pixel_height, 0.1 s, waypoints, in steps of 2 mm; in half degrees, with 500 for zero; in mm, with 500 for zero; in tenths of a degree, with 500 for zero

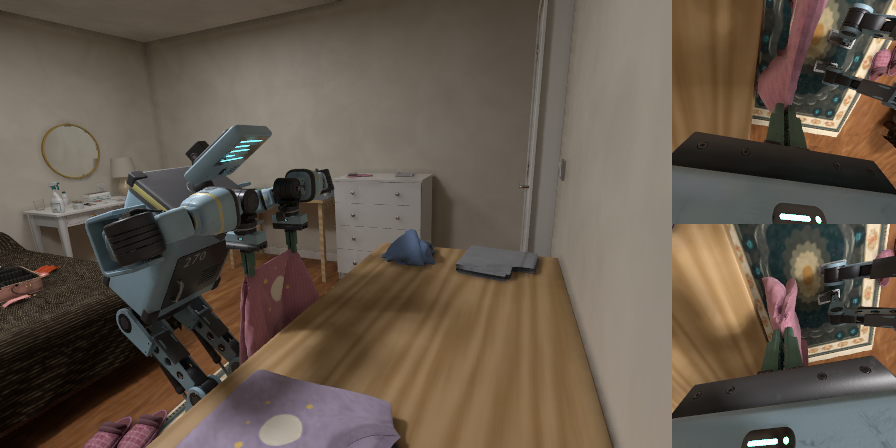R -266 376 1010, 0 100 0, -90 0 43, 4. L -165 374 1211, 1 100 0, -91 1 42, 3. Base. Camera 1333, -1 24 97, 100 4 0

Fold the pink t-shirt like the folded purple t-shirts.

R249271478500500500496 L292248480500500500497 B570500499
